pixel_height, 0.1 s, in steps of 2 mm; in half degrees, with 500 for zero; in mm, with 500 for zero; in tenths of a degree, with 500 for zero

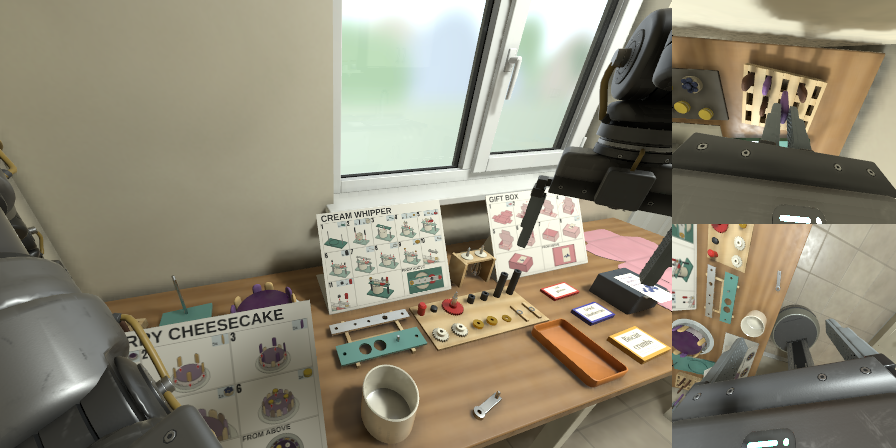R 306 189 275, 0 100 0, 77 0 -64, 110. L -639 475 435, 0 100 0, -11 0 99, 11. Base. Camera 1357, 0 47 88, 100 0 0

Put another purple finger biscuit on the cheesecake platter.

R581252584 L069306455500504500499 B500500500
